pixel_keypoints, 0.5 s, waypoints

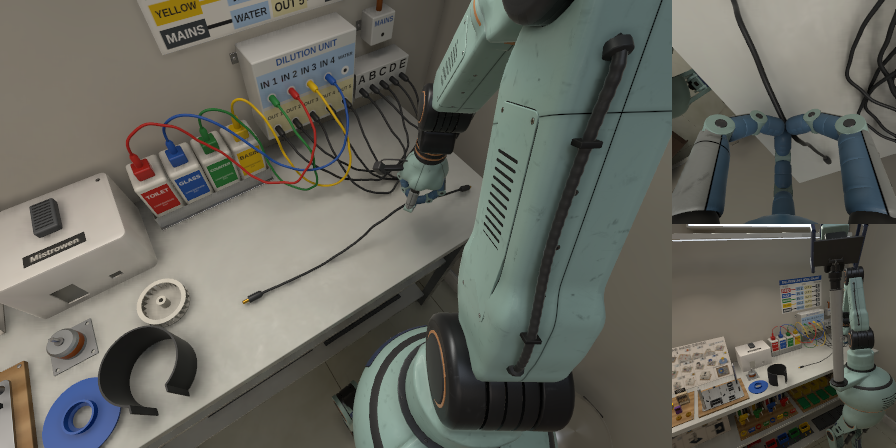R 175 -50 730, 1 54 84, 47 -75 47, 3, tips 0 -8 133, 9 6 134, -8 3 133. Base. Head -32 58. Camera 695, 0 -53 -85

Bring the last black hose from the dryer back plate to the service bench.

R570453571559502564562494559t500505497i492495495m507497495 B500500500
